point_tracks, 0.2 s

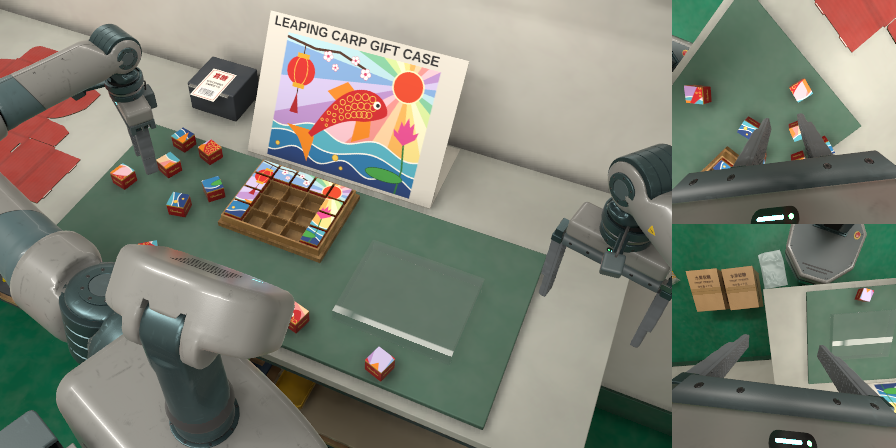R 359 121 1046, 1 66 75, -78 -46 41, 128. L -378 -131 1484, 1 66 75, -49 -65 58, 50. Base. Camera 1921, -1 -66 -75
0: (614.4, 255.2, 0.956)
1: (641.3, 336.9, 1.015)
2: (543.4, 283.0, 1.077)
10: (131.6, 110.5, 1.394)
11: (138.9, 146.7, 1.505)
12: (150.9, 167.9, 1.464)
base: (0.000, 0.000, 0.000)

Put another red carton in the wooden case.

0: (614.4, 255.0, 0.956)
1: (641.3, 336.6, 1.015)
2: (543.3, 282.8, 1.077)
10: (106.2, 111.6, 1.412)
11: (109.4, 149.8, 1.517)
12: (131.9, 165.2, 1.488)
